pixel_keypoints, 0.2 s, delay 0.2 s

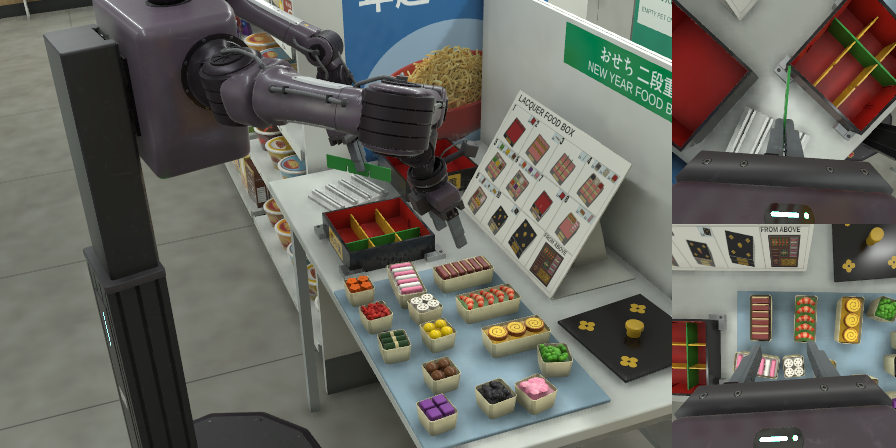R 210 14 1571, 35 74 57, 41 43 -81, 63. L 59 -136 1982, 30 90 32, -56 44 -70, 2. Base. Camera 980, -6 -87 -50

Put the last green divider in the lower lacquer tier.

R593436500601496500624525500 L511355474528427480530423478 B500500500
